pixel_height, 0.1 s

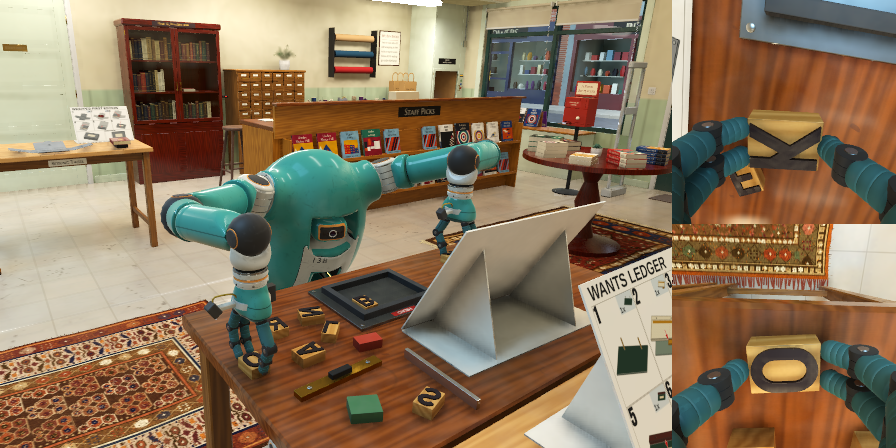R -139 501 778, 0 100 1, -64 -1 77, 49, tips 0 -33 146, 12 33 147, -12 33 147. L 302 440 1153, 0 100 -2, -65 1 76, 45, tips 0 32 145, 12 -31 146, -12 -31 146. Base. Camera 529, 1 30 95, 100 -2 0

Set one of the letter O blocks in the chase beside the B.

R253356028500500500481t500519495i500486497m500486497 L453253090500500500485t500483496i500513497m500513497
